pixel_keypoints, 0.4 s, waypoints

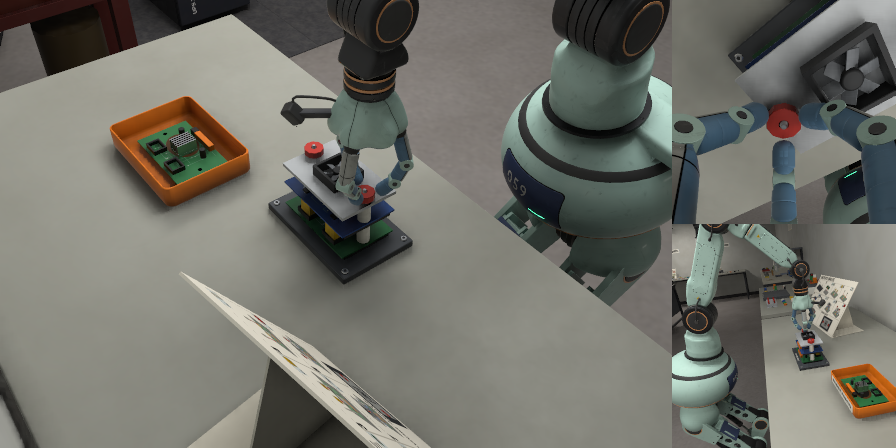R 38 -50 918, 0 71 70, 49 -61 62, 26, tips 0 -22 146, 18 11 146, -19 11 146. Base. Camera 732, 0 -71 -70

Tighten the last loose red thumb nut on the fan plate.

R531325497535458495520421501t500498501i503502500m498501500 B500500500
